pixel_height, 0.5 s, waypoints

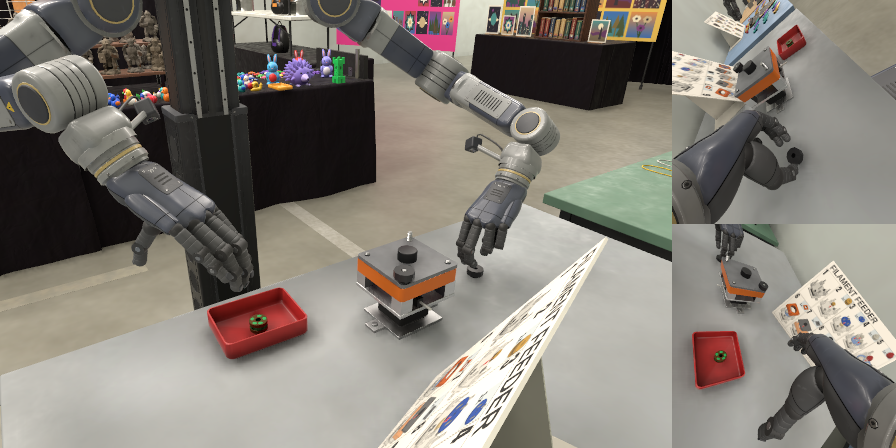R -175 304 501, 0 100 0, 97 0 -24, 96, tips 16 -24 117, 21 117 118, 4 118 119, -12 118 115, -28 115 95. L 256 428 757, -1 100 0, 72 0 70, 36, tips 15 -21 124, 23 -72 125, 6 -72 125, -10 -40 66, -21 -39 59. Base. Camera 472, 0 44 90, 100 0 0

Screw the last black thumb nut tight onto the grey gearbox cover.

R191268168500500500500t500499499i500501499m500500500r500500500l500500500 L476257037500441499499t500500500i500500500m500499500r500500500l500500500 B500500500
